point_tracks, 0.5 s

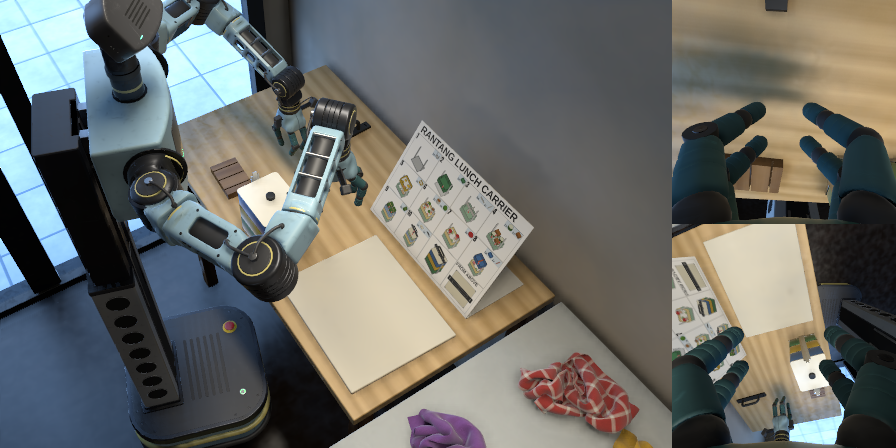R -2 -52 1443, 0 63 78, -96 21 -17, 72, tips 19 -44 131, 19 44 131, -19 44 131, -19 -44 131. L -125 -227 1995, 0 63 78, 61 62 -50, 32, tips 19 24 131, 19 -24 131, -19 -24 131, -19 24 131. Base. Camera 2312, 0 -63 -78
0: (333.8, 156.6, 1.349)
1: (355.3, 192.9, 1.451)
2: (312.2, 202.1, 1.435)
3: (0.019, -0.044, 0.131)
4: (0.019, 0.044, 0.131)
5: (-0.019, 0.044, 0.131)
6: (-0.019, -0.044, 0.131)
10: (288.8, 111.0, 1.902)
11: (296.2, 148.0, 1.982)
12: (285.5, 137.7, 2.008)
13: (0.019, 0.024, 0.131)
14: (0.019, -0.024, 0.131)
15: (-0.019, -0.024, 0.131)
16: (-0.019, 0.024, 0.131)
base: (0.000, 0.000, 0.000)

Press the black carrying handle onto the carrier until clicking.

0: (334.0, 156.0, 1.351)
1: (355.6, 192.4, 1.452)
2: (312.3, 201.6, 1.436)
5: (-0.019, 0.043, 0.131)
10: (289.0, 111.0, 1.903)
11: (296.4, 148.0, 1.983)
12: (285.7, 137.6, 2.009)
13: (0.019, 0.025, 0.131)
14: (0.019, -0.025, 0.131)
base: (0.005, 0.068, -0.242)
